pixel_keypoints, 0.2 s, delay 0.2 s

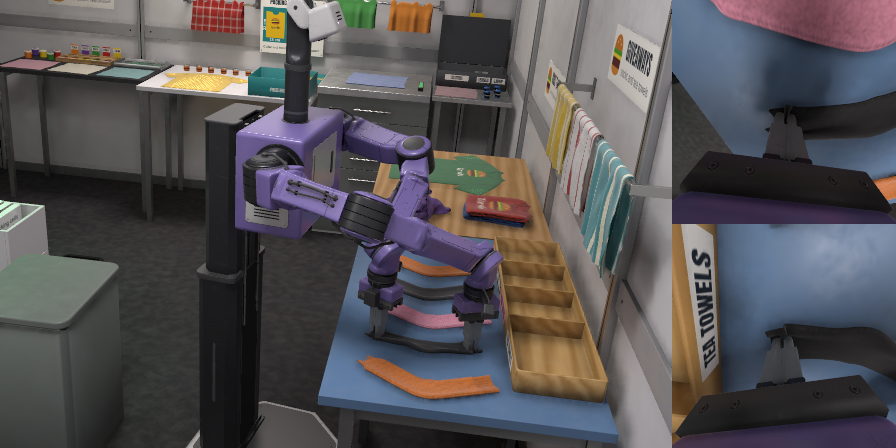R 311 276 1771, -6 93 37, -96 4 -26, 3. L 98 248 1805, -6 93 37, 79 27 -55, 3. Base. Camera 1709, 6 -93 -37

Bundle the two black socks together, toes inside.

R636584499632653499626655499 L552567497550636498545633496 B500500500
